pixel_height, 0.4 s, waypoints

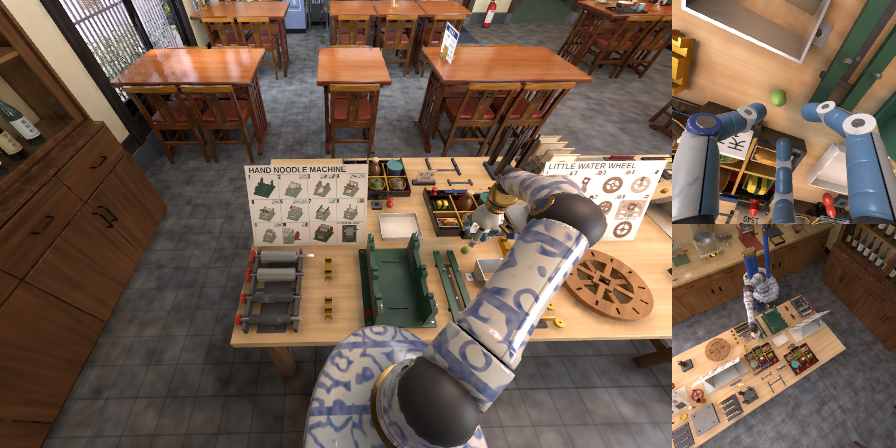R 474 725 534, 0 100 -1, -99 0 10, 41, tips 0 -29 147, 25 14 146, -25 14 146. Base. Camera 825, 0 77 63, 100 0 0

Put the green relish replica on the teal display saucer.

R467244038501500499500t500500500i500500500m500500500 B500500500
